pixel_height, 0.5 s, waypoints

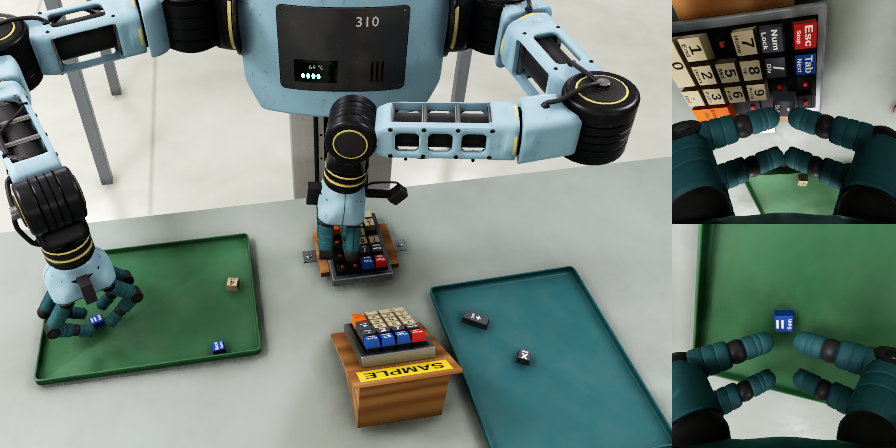R -326 756 576, 4 100 -6, 84 0 53, 13, tips 19 -15 109, 19 15 109, -19 15 110, -19 -15 109. L -1 736 706, -11 99 0, 6 0 -100, 6, tips 19 11 109, 19 -11 110, -19 -8 107, -19 8 107. Base. Camera 781, 0 70 72, 100 0 0

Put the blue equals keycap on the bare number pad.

R099324025500500500501t500500500i500500500m500500500r500499500 L325248041499487502494t500497498i500504497m500500499r500500500 B500500500
